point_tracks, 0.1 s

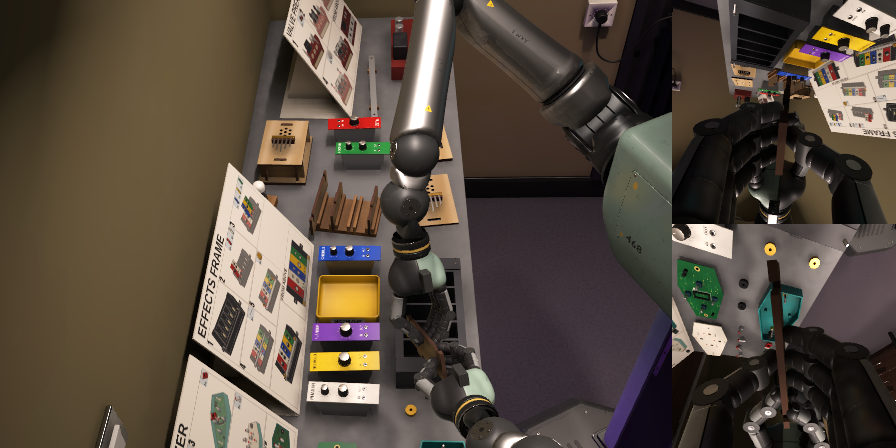R 148 182 1250, 18 93 33, 95 -25 19, 1, tips 0 -12 145, 23 7 146, 0 7 146, -23 6 147. L 164 221 1195, -18 -29 94, -97 23 -12, 0, tips 0 8 144, 23 -9 146, 0 -9 146, -23 -9 146. Base. Camera 1304, -6 -67 -74
0: (413.8, 267.2, 1.211)
1: (418.2, 334.8, 1.248)
2: (429.9, 331.4, 1.252)
3: (0.000, -0.012, 0.145)
4: (0.023, 0.007, 0.146)
5: (0.000, 0.007, 0.146)
6: (-0.023, 0.006, 0.147)
10: (464.4, 401.6, 1.083)
11: (432.3, 364.2, 1.194)
12: (444.3, 361.0, 1.197)
13: (0.000, 0.008, 0.144)
14: (0.023, -0.009, 0.146)
15: (0.000, -0.009, 0.146)
16: (-0.023, -0.009, 0.146)
base: (0.000, 0.000, 0.000)

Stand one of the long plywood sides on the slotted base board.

0: (413.8, 267.3, 1.211)
1: (418.5, 334.9, 1.249)
2: (429.7, 331.6, 1.252)
3: (0.000, 0.019, 0.125)
4: (0.023, -0.009, 0.138)
5: (0.000, -0.009, 0.138)
6: (-0.023, -0.010, 0.138)
10: (464.5, 402.1, 1.082)
11: (432.3, 364.6, 1.193)
12: (444.3, 361.4, 1.196)
13: (0.000, 0.009, 0.143)
base: (0.000, 0.000, 0.001)
